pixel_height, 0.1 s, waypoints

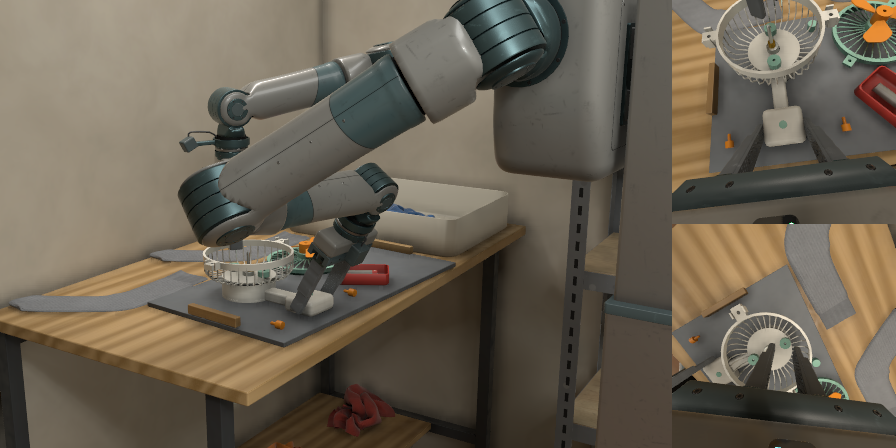R -198 457 1647, 0 100 0, -29 0 96, 33. L -43 537 1530, -40 87 30, 60 1 80, 72. Base. Camera 569, 0 25 97, 100 0 0

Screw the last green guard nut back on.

R245237122500381500500 L311299032500500500490 B499499500
